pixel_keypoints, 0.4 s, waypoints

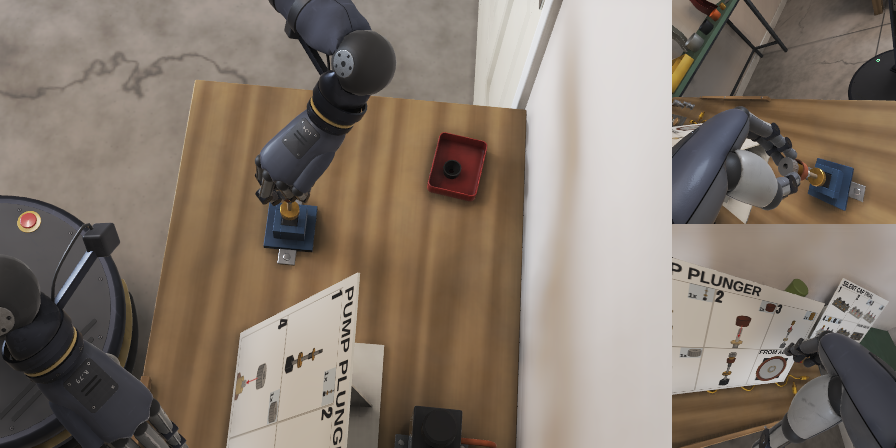R -202 191 1058, -1 40 92, 77 59 -25, 96, tips 15 -12 123, 21 106 124, 4 106 125, -13 107 122, -28 104 102. L -61 -54 1346, -1 40 92, 78 -57 26, 13, tips 16 -33 124, 23 -60 126, 6 -61 124, -10 -42 57, -22 -42 51. Base. Camera 1360, 1 -40 -92

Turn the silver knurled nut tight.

R277738500258730500341840500 L448371499459435497444438502t500489497i499508498m500505498r499499499l500500500 B500500500
